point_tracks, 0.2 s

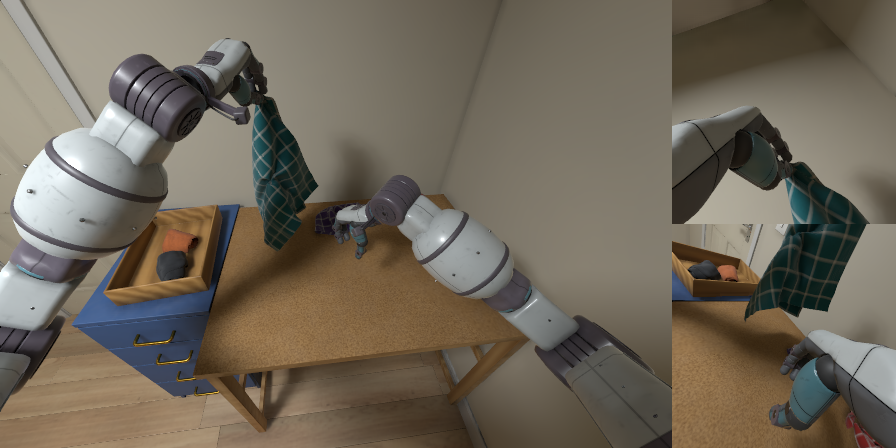R 43 62 739, 1 75 66, -57 -54 62, 56, tips 21 20 153, 30 96 155, 6 96 155. L -174 -289 555, 14 -4 99, -12 99 6, 0, tips 23 -51 151, 30 -70 154, 6 -67 152. Base. Head -6 41. Camera 1508, 0 -75 -66
0: (351.0, 212.4, 0.660)
1: (357.7, 252.2, 0.716)
2: (342.0, 236.8, 0.763)
3: (0.021, 0.020, 0.153)
4: (0.030, 0.096, 0.155)
5: (0.006, 0.096, 0.155)
10: (225.2, 58.9, 0.437)
11: (255.6, 96.5, 0.556)
12: (256.6, 87.2, 0.555)
13: (0.023, -0.051, 0.151)
14: (0.030, -0.070, 0.154)
15: (0.006, -0.067, 0.152)
base: (0.000, 0.000, 0.000)
head: (-0.101, 0.720)

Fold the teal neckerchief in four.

0: (351.0, 212.3, 0.660)
1: (357.7, 252.1, 0.716)
2: (341.9, 236.7, 0.763)
5: (0.006, 0.097, 0.155)
10: (225.2, 58.7, 0.436)
11: (255.6, 96.4, 0.556)
12: (256.6, 87.2, 0.555)
13: (0.024, -0.070, 0.143)
14: (0.029, -0.053, 0.147)
15: (0.006, -0.063, 0.151)
